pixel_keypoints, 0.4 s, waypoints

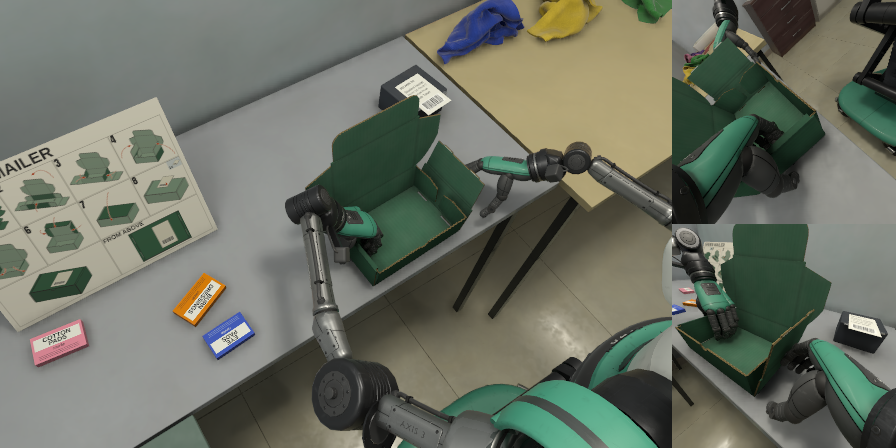R 286 -50 1122, -48 71 51, -75 -63 18, 59, tips 15 9 124, 21 83 125, 4 84 126, -12 85 122, -28 87 109. L 42 63 1087, -6 60 80, -91 30 -29, 42, tips 15 -17 124, 21 -72 125, 4 -75 124, -12 -78 121, -27 -79 109. Base. Camera 1777, 2 -52 -85

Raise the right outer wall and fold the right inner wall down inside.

R663384459646469472611435467t500500500i501503500m500500500r500500500l500500500 L523499514502559509531544513t500500500i500496501m498489505r500500500l500500500 B500500500
